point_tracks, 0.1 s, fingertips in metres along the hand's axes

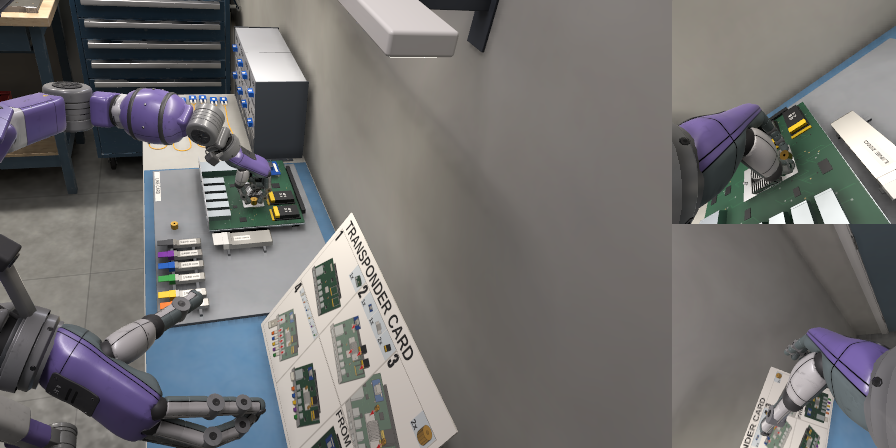R -106 117 484, 68 -13 72, 53 76 -37, 96, tips 15 -12 123, 21 106 124, 4 106 125, -13 107 122. L -197 -60 1279, -12 78 61, -95 9 -30, 4, tips 15 -33 123, 16 -62 125, 6 -43 69, -10 -41 61. Base. Camera 815, 11 -78 -61
0: (82.4, 401.1, 0.398)
1: (190.5, 300.5, 0.505)
2: (248.4, 409.7, 0.462)
3 thumb: (0.015, -0.012, 0.123)
4 index: (0.021, 0.106, 0.124)
5 middle: (0.004, 0.106, 0.125)
6 ring: (-0.013, 0.107, 0.122)
10: (253.9, 154.9, 1.205)
11: (247.6, 198.5, 1.275)
12: (257.8, 197.7, 1.282)
13 thumb: (0.015, -0.033, 0.123)
14 index: (0.016, -0.062, 0.125)
15 middle: (0.006, -0.043, 0.069)
16 ring: (-0.010, -0.041, 0.061)
base: (0.000, 0.000, 0.000)

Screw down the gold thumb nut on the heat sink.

0: (83.2, 401.5, 0.398)
1: (191.0, 301.0, 0.506)
2: (248.8, 410.2, 0.463)
10: (254.1, 154.9, 1.206)
11: (248.3, 200.0, 1.272)
12: (257.5, 196.2, 1.288)
13 thumb: (0.015, -0.030, 0.124)
14 index: (0.015, -0.064, 0.125)
15 middle: (0.007, -0.044, 0.071)
16 ring: (-0.010, -0.041, 0.065)
